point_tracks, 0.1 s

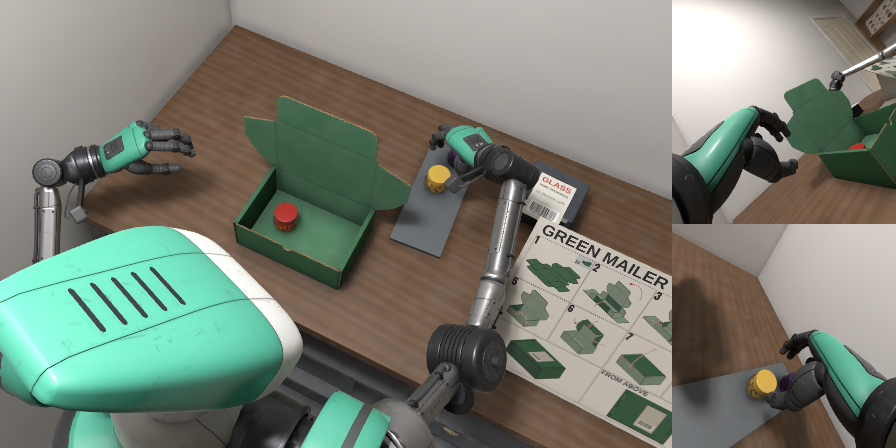R 220 -124 1275, -16 29 95, -37 -91 21, 64, tips 15 8 124, 24 87 125, 6 87 125, -10 40 66, -22 39 59. L -285 -120 1169, 75 8 66, -58 57 59, 37, tips 15 -21 124, 24 -73 125, 6 -72 125, -10 -40 66, -22 -39 60. Base. Camera 1124, 5 -52 -85
0: (465.8, 136.4, 1.162)
1: (453.2, 180.0, 1.266)
2: (436.3, 142.8, 1.284)
3: (0.015, 0.008, 0.124)
4: (0.024, 0.087, 0.125)
5: (0.006, 0.087, 0.125)
6: (-0.010, 0.040, 0.066)
7: (-0.022, 0.039, 0.059)
10: (116.4, 147.3, 1.091)
11: (173.5, 167.0, 1.186)
12: (186.8, 147.7, 1.153)
13: (0.015, -0.021, 0.124)
14: (0.024, -0.073, 0.125)
15: (0.006, -0.072, 0.125)
16: (-0.010, -0.040, 0.066)
17: (-0.022, -0.039, 0.060)
base: (0.000, 0.000, 0.000)

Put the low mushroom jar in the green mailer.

0: (465.1, 138.2, 1.166)
1: (452.7, 181.5, 1.270)
2: (435.8, 144.3, 1.288)
3: (0.015, 0.007, 0.124)
6: (-0.010, 0.040, 0.065)
7: (-0.021, 0.039, 0.059)
14: (0.024, -0.072, 0.125)
17: (-0.021, -0.039, 0.059)
